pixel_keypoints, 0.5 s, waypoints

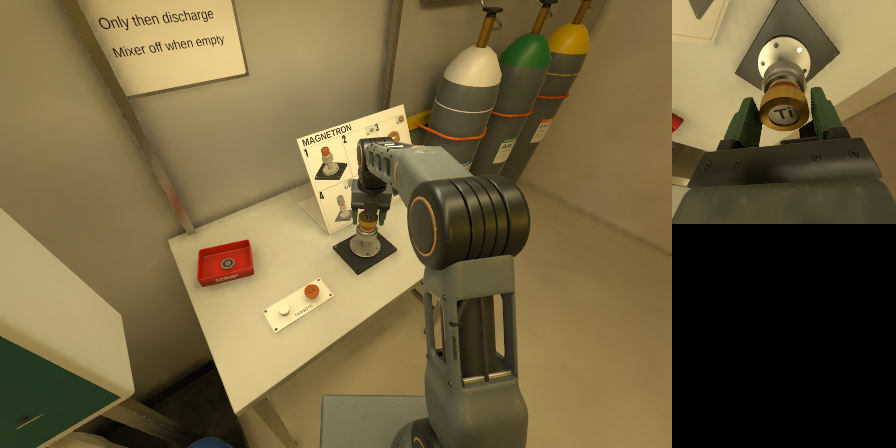R 86 -18 736, 0 72 70, 100 4 -4, 58. Base. Head 1 44. Camera 637, 0 -71 -70

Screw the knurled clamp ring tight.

R535433500519488500543489500 B500500500
